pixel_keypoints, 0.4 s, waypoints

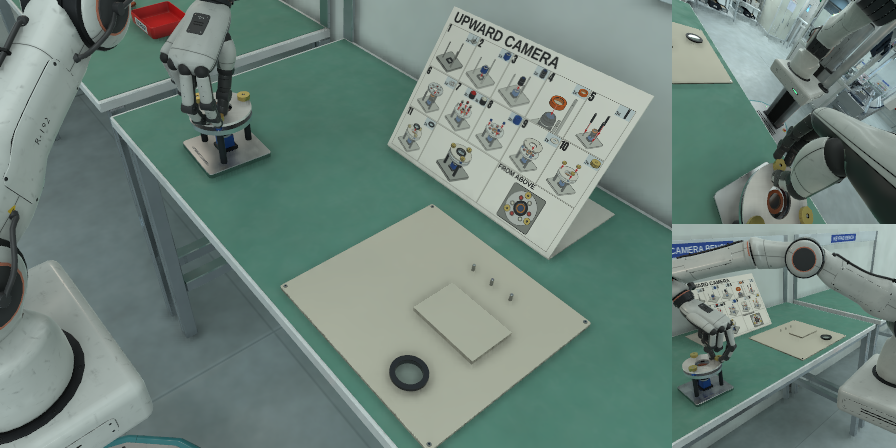R -226 -211 1112, 0 74 68, -40 62 -67, 16, tips 20 47 177, 34 84 178, 8 84 177, -14 61 80, -31 60 72. Camera 720, 0 -73 -68

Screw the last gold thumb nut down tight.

R370242497381321501378339495t500497500i500503500m500503500r500500500l501500500
